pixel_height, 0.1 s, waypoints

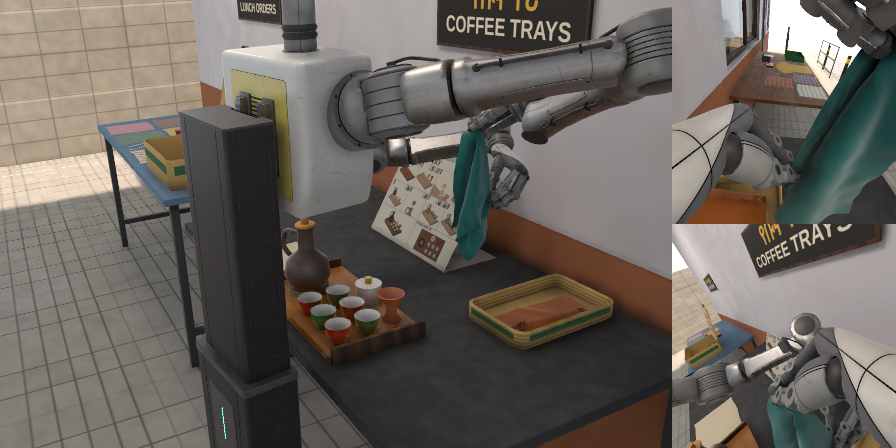R 296 336 1450, -72 58 38, 47 0 88, 0, tips 18 46 135, 26 52 135, 6 51 136, -11 51 132. L 344 511 1453, -50 74 -45, -67 0 74, 0, tips 17 -43 136, 25 -53 135, 7 -52 136, -11 -51 131. Base. Camera 828, -1 36 93, 100 4 0

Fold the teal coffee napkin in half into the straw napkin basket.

R475126491500499499500t503519493i497490496m500494497r500501499 L492198318t503477491i497511496m499506497r500499500 B500500500
